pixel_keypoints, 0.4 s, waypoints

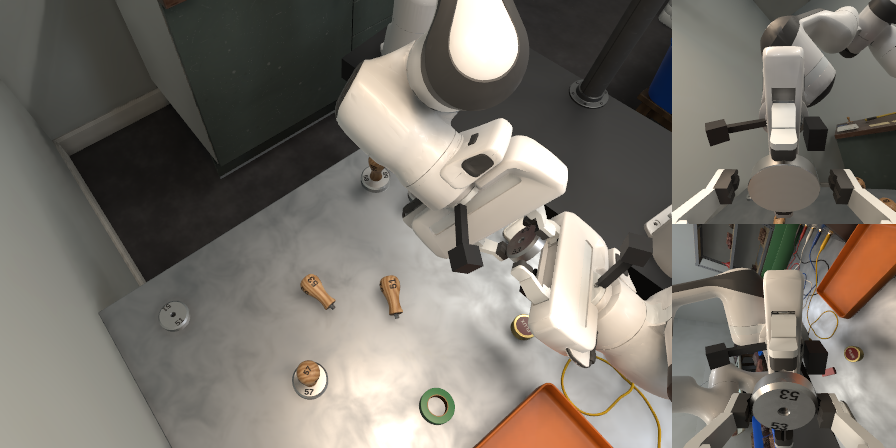R 229 19 597, 76 63 15, -50 43 75, 52. L 239 27 599, -76 -63 -15, 40 -65 65, 76. Camera 796, 0 -48 -88

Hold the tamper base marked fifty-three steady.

R614431500706508506666538494 L755618500693509479687556522
